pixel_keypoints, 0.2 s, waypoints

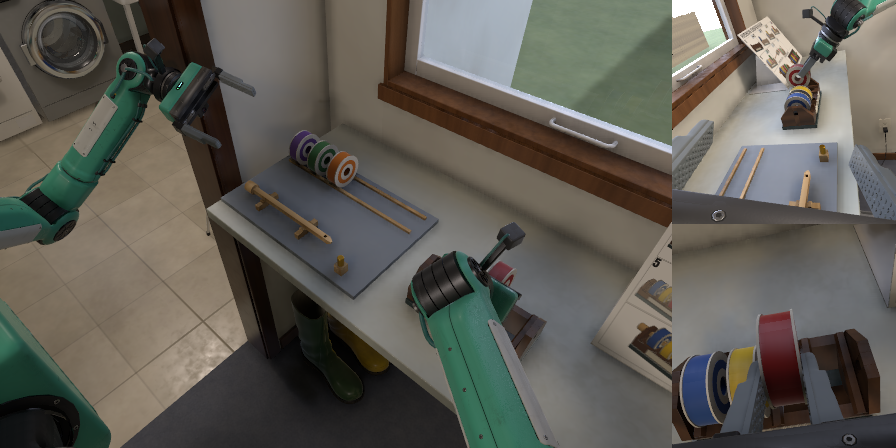R 245 98 738, 52 10 85, 72 48 -50, 28. L -191 -199 855, 87 44 -22, -48 84 -24, 110. Camera 741, -3 -70 -71

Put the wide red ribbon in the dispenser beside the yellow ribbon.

R630601513642589507661608516 L343300500376379500414296500
